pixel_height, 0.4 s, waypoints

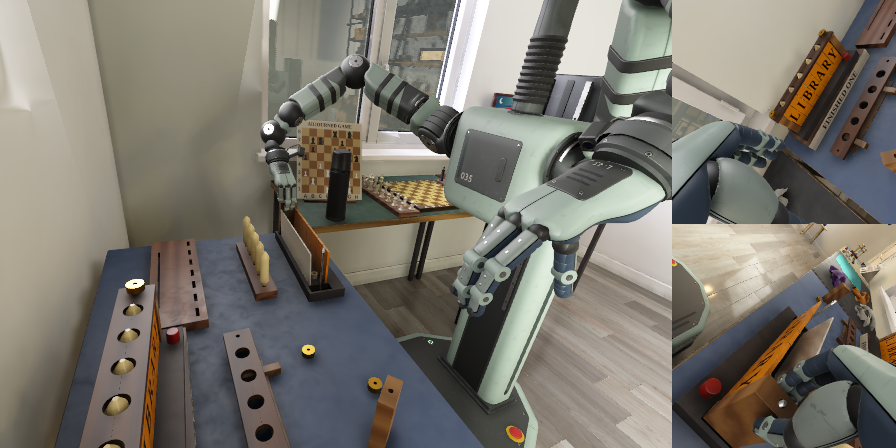R -100 351 878, 3 100 2, 41 0 -91, 18, tips 13 25 105, 17 56 106, 3 55 106, -8 33 56. L 170 153 241, -1 100 0, 98 1 17, 81, tips 13 10 103, 18 -89 104, 3 -89 105, -11 -90 102. Base. Camera 463, 4 41 91, 99 -10 0

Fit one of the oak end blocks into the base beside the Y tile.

R286206105500500500485t499508498i500498499m500496498r500500500 L514287310 B500500500
